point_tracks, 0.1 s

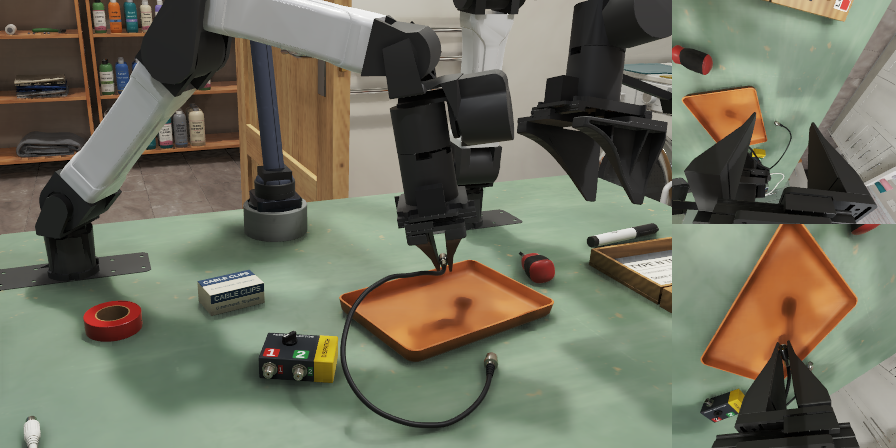R 127 45 780, 19 95 26, 97 -15 -19, 10. L 305 -35 727, -10 99 4, 31 7 -95, 70. Camera 384, 1 -94 -35
0: (426.8, 162.3, 0.749)
1: (430.0, 262.9, 0.783)
2: (455.6, 259.4, 0.777)
10: (626.1, 81.5, 0.721)
11: (643.3, 192.4, 0.684)
12: (585.4, 190.1, 0.769)

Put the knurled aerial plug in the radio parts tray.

0: (428.1, 179.3, 0.768)
1: (434.7, 276.0, 0.802)
2: (451.4, 273.8, 0.799)
10: (626.3, 81.5, 0.721)
11: (643.3, 192.4, 0.684)
12: (585.5, 190.0, 0.769)
